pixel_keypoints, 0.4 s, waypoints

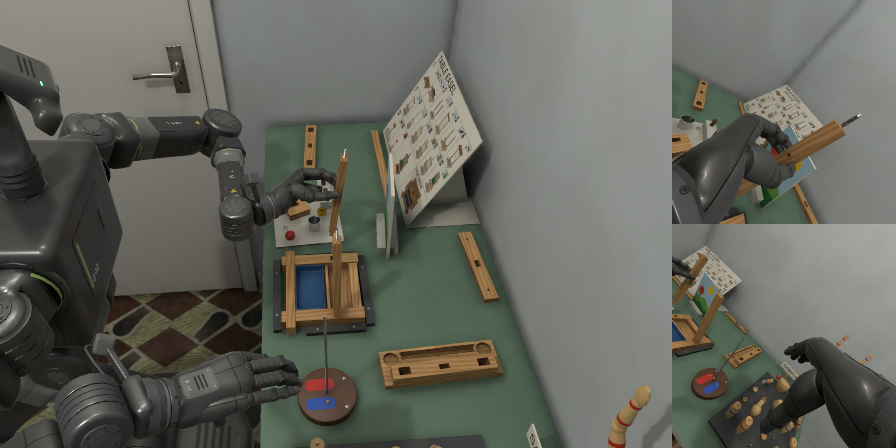R -114 233 770, 37 50 78, 80 -61 1, 96, tips 15 -12 123, 21 106 124, 4 106 125, -13 107 122, -28 104 102. L -2 -77 1213, 99 11 5, -5 75 -66, 17, tips 15 -31 124, 24 -62 126, 6 -63 125, -10 -43 56, -22 -42 51. Base. Camera 1021, 0 -71 -71

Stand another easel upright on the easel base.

R368714500383791500450714500 L436478494492477498492468491t503478492i498514495m499508496r500500500l500500500 B500500500
